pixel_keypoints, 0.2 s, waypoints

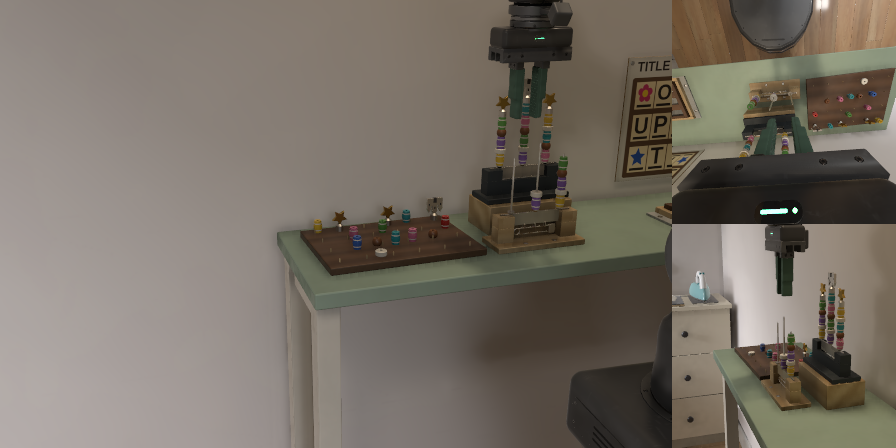R 285 -172 1126, 1 94 33, -96 9 -25, 21. Camera 1262, -1 -95 -33

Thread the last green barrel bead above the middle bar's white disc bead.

R658221510665340509641343509
